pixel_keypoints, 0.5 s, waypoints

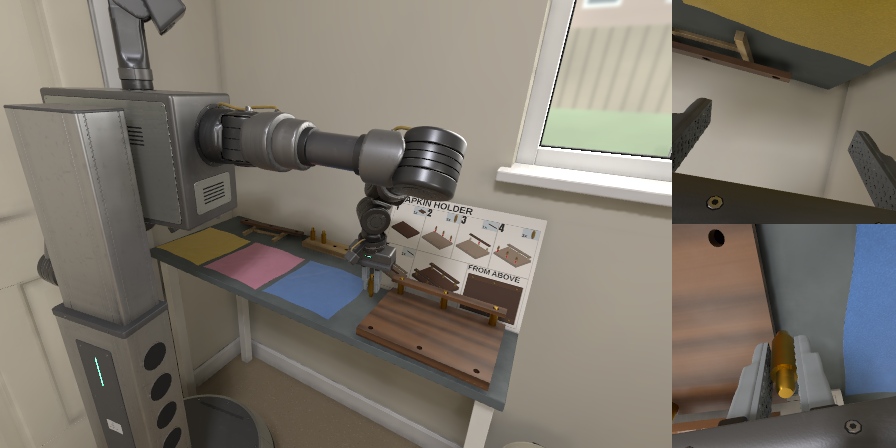R 93 162 914, 3 88 47, -89 -19 42, 18. L -489 -40 1303, 42 20 88, -88 -15 45, 110. Base. Camera 576, 3 -93 -37

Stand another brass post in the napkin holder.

R608583324607650338598645333 L344471500 B500500500
